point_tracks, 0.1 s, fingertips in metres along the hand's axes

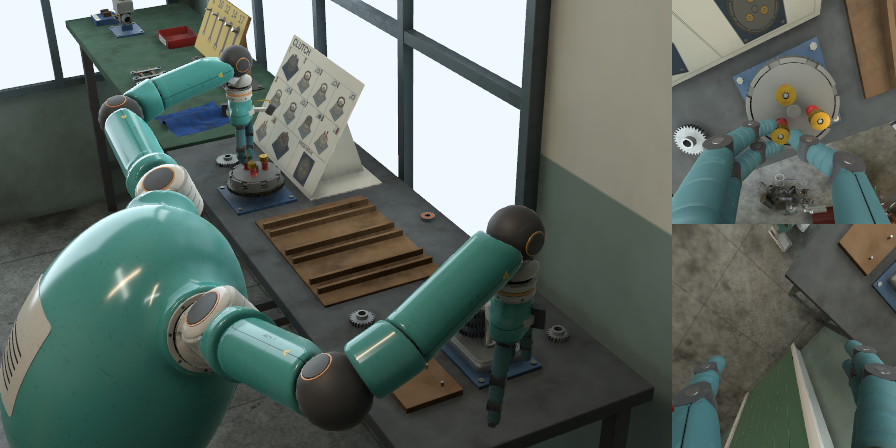R 234 215 1336, 4 87 49, 37 -47 80, 126, tips 0 -75 146, 12 74 147, -12 74 147. L -217 -161 2301, 3 88 48, -2 48 -88, 6, tips 0 12 145, 12 -15 146, -12 -8 145. Base. Camera 1070, -4 -87 -49
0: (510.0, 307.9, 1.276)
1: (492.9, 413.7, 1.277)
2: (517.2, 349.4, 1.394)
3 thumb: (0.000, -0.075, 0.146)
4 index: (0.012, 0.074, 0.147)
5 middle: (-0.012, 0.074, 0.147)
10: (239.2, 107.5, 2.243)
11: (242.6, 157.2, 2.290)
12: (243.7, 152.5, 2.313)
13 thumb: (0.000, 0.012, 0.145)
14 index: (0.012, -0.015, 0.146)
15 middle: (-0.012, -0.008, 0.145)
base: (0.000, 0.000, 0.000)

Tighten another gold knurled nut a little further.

0: (510.5, 307.8, 1.276)
1: (493.3, 413.5, 1.277)
2: (517.7, 349.3, 1.394)
10: (240.2, 106.9, 2.243)
11: (243.9, 156.1, 2.293)
12: (244.8, 152.5, 2.310)
13 thumb: (0.000, -0.005, 0.136)
14 index: (0.012, 0.001, 0.140)
15 middle: (-0.012, 0.000, 0.141)
